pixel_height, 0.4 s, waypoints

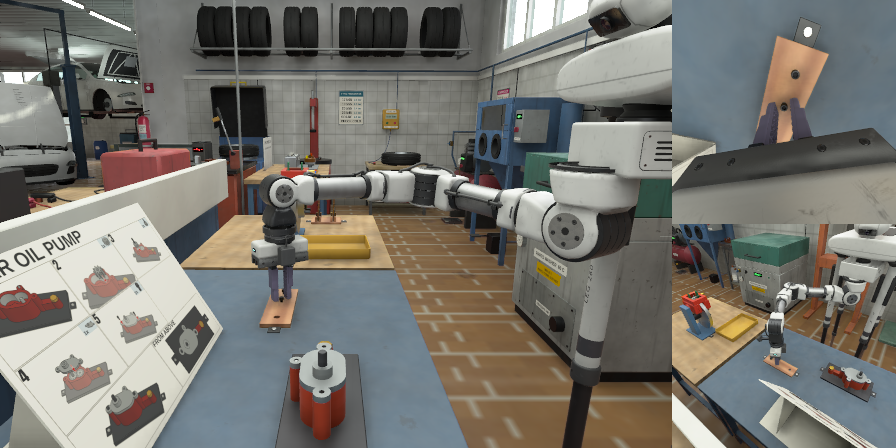R -117 356 864, 0 100 0, 87 0 50, 18. Base. Camera 383, 0 23 97, 100 0 0

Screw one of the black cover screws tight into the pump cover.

R280291031500500500487 B500500500
